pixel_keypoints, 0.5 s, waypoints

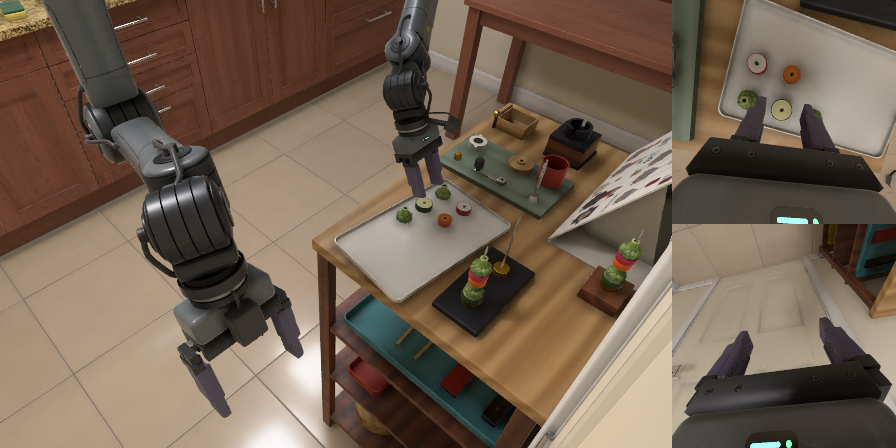R -91 170 576, 23 84 49, 72 -49 49, 94. L 194 -82 1063, 30 85 43, -71 50 -50, 49. Base. Camera 760, 0 -71 -71

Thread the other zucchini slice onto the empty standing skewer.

R385599500 L575387531578474529598452528 B500500500
